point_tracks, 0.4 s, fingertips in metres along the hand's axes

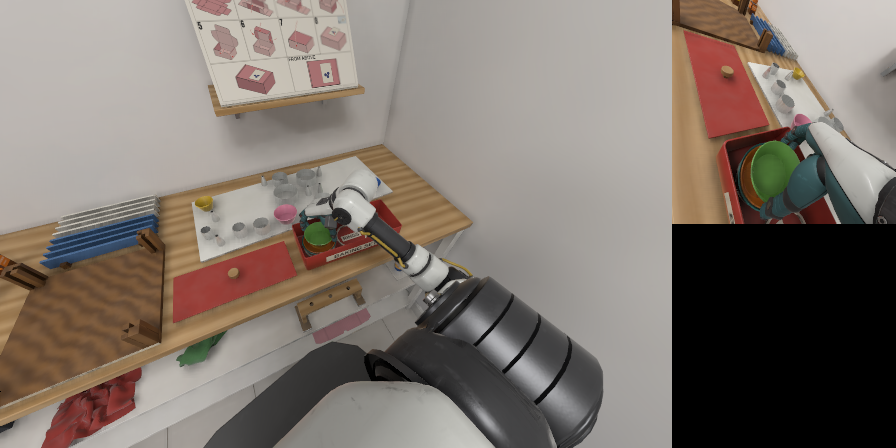R -52 23 678, -2 67 74, -89 -35 29, 85, tips 15 -6 124, 24 94 126, 6 94 125, -10 42 57, -22 41 52. Base. Camera 608, 2 -66 -75
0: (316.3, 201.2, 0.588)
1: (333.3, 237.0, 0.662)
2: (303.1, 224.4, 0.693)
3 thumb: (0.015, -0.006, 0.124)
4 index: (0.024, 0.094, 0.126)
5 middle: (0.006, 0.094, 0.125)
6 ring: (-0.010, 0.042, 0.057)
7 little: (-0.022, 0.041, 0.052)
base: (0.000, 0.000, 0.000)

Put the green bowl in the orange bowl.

0: (315.5, 201.2, 0.591)
1: (330.3, 235.9, 0.667)
2: (304.5, 225.0, 0.693)
3 thumb: (0.015, 0.000, 0.126)
4 index: (0.024, 0.091, 0.125)
5 middle: (0.006, 0.090, 0.125)
6 ring: (-0.010, 0.042, 0.058)
7 little: (-0.021, 0.041, 0.052)
